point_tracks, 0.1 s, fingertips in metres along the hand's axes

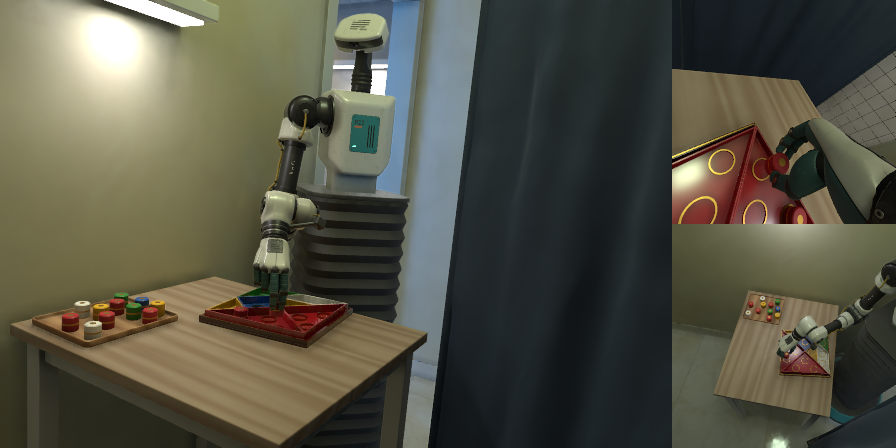R -129 171 1100, -9 99 13, 11 14 -98, 25, tips 16 26 124, 24 66 125, 6 65 125, -10 43 56, -22 42 51. Base. Camera 1206, 9 -99 -14
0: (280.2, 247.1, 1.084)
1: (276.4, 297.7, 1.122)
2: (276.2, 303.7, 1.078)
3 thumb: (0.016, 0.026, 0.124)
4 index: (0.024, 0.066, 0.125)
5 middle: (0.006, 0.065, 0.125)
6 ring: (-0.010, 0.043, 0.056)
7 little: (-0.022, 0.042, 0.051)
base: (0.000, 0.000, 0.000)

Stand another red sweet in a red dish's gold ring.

0: (282.2, 256.1, 1.091)
1: (278.5, 306.9, 1.122)
2: (278.6, 311.2, 1.093)
3 thumb: (0.017, 0.037, 0.121)
4 index: (0.023, 0.061, 0.124)
5 middle: (0.006, 0.060, 0.123)
6 ring: (-0.011, 0.042, 0.056)
